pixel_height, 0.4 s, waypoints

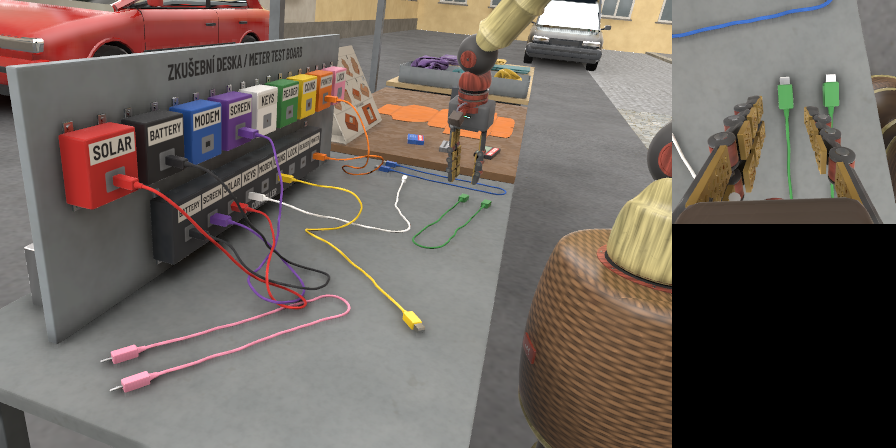R 336 360 1201, 12 98 18, 84 -1 -54, 40. Base. Camera 435, 3 39 92, 100 -8 0

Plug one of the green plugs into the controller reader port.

R464174070501501500500 B500500500
